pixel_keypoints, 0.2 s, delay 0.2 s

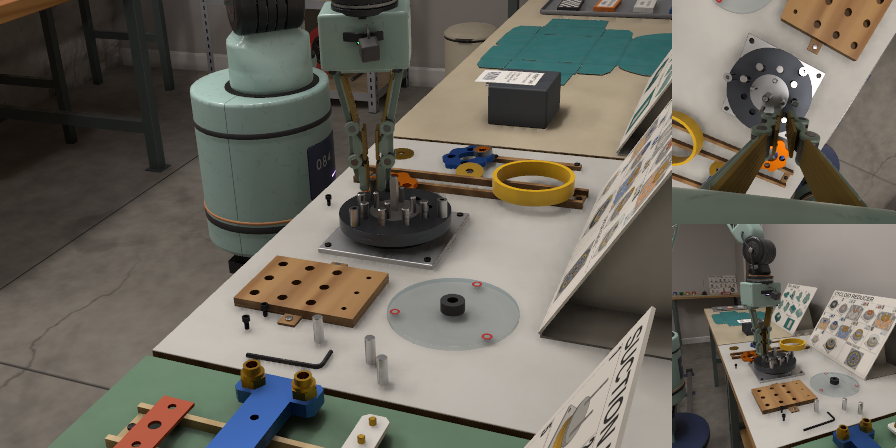R 53 -74 1319, 6 90 44, -99 1 13, 10. Base. Camera 1413, -6 -90 -43

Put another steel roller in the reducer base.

R533312504552431503520431504 B500500500
